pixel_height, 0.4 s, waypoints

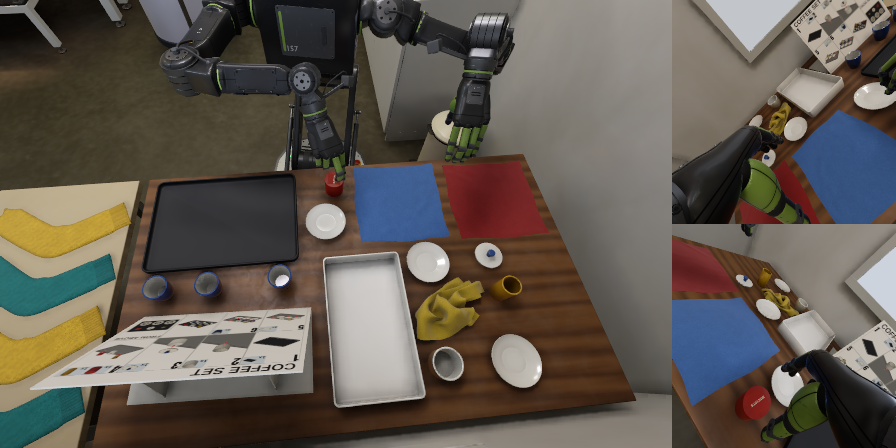R -6 668 516, -1 100 0, 46 1 -89, 81, tips 15 0 126, 23 96 127, 6 97 125, -10 40 65, -21 39 59. L 282 569 517, 0 100 0, 12 0 99, 96, tips 15 12 123, 21 -106 124, 4 -106 125, -13 -107 122, -28 -104 102. Base. Camera 802, 1 90 44, 100 -1 0

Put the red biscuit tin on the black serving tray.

R335169101500494499479t501518501i500495501m500490500r500500498l500500498 L449137232500500500500
